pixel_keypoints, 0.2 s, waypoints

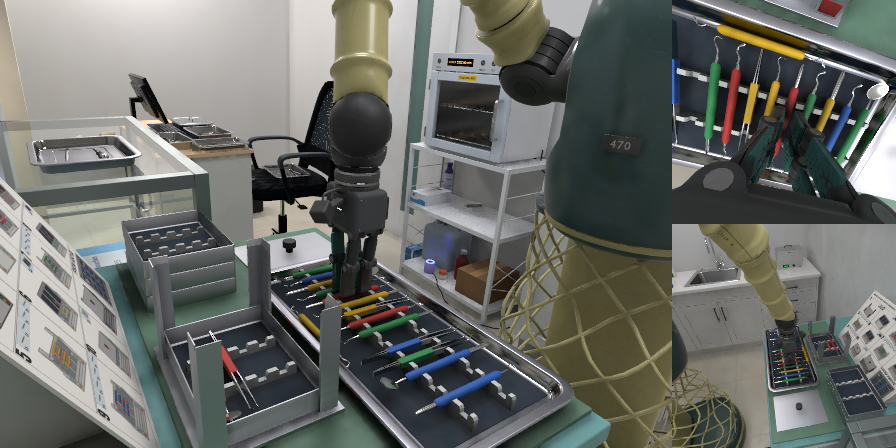R 24 84 694, -4 94 34, -52 -31 79, 11. Camera 375, 3 -94 -35

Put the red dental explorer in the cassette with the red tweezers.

R519480504
